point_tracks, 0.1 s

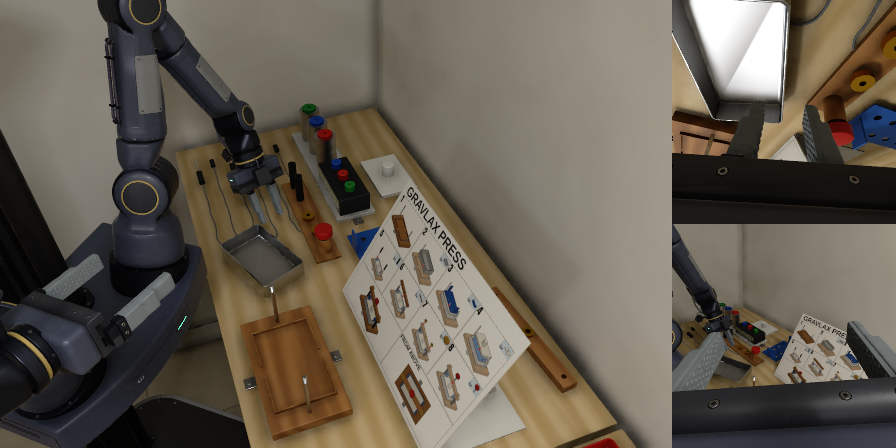R -241 59 694, 49 -55 68, 85 14 -50, 110. L -147 -24 1362, 31 89 34, 78 -44 44, 34. Base. Camera 993, -5 -74 -67
0: (38.3, 346.3, 0.613)
1: (87.6, 264.6, 0.727)
2: (165.1, 285.5, 0.662)
10: (250.2, 163.2, 1.321)
11: (279.2, 207.3, 1.374)
12: (259.3, 217.7, 1.350)
base: (0.000, 0.000, 0.000)

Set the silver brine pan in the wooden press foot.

0: (38.5, 346.1, 0.613)
1: (87.8, 264.4, 0.727)
2: (165.3, 285.3, 0.662)
10: (251.5, 168.9, 1.325)
11: (279.3, 212.1, 1.383)
12: (259.7, 222.7, 1.359)
